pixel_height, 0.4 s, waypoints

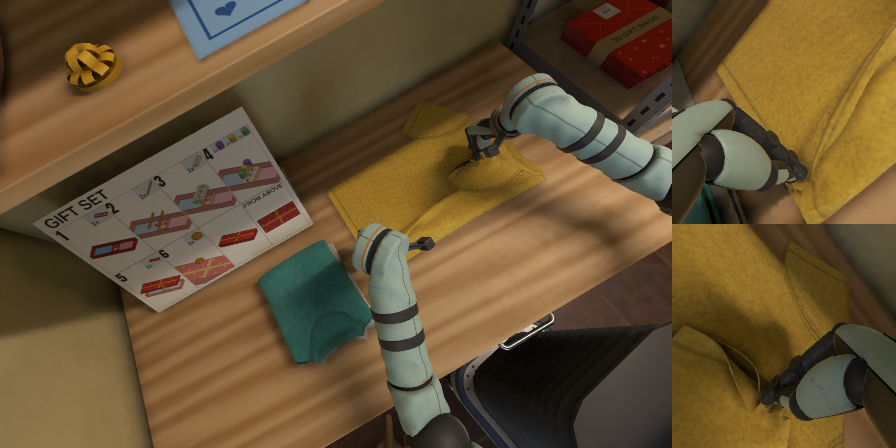R 217 632 388, 13 96 -23, -47 26 84, 0, tips 11 42 102, 17 34 102, 3 44 106. L -21 633 165, 12 96 -23, 47 -26 -84, 0, tips 11 -41 104, 18 -35 103, 3 -42 106. Base. Camera 655, -16 92 35, 99 17 0

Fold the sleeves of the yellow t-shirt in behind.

R475153024500500500500t502491500i501514502m501508497 L375252023t502508499i501488501m501489499
